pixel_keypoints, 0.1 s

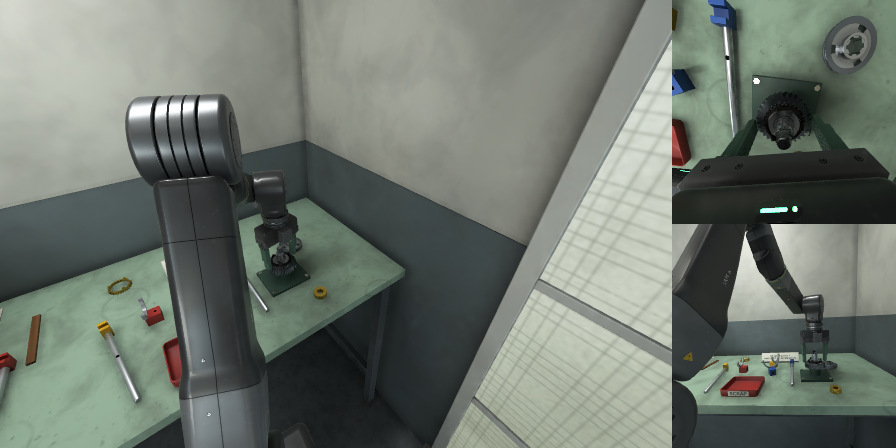R -158 95 823, 0 83 56, 66 -42 62, 78. Base. Camera 1470, 0 -83 -56

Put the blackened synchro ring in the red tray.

R439496501436555516452541486 B500500500
